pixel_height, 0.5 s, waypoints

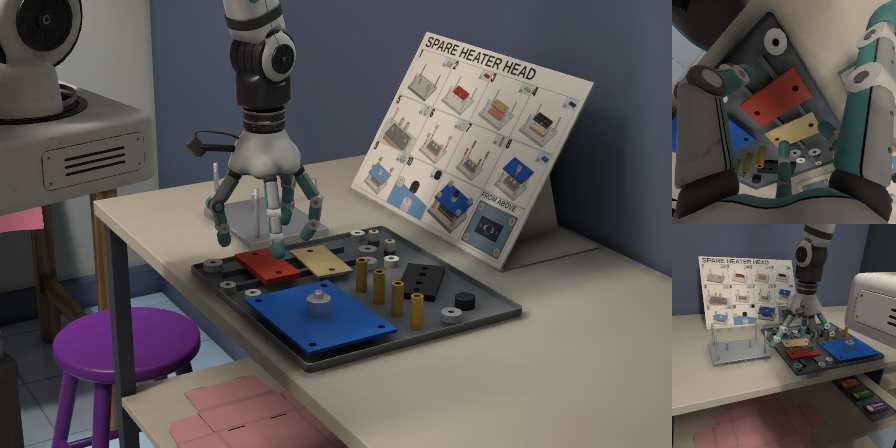R -95 575 1486, 0 100 1, 87 0 50, 101, tips 0 -64 147, 109 -35 133, 33 45 147, -33 46 147, -108 -36 133. Base. Camera 645, 0 36 93, 100 -1 0

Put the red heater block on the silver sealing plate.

R265236060500498500472t500517500i503499497m493489500r507489500l496499496 B500500500
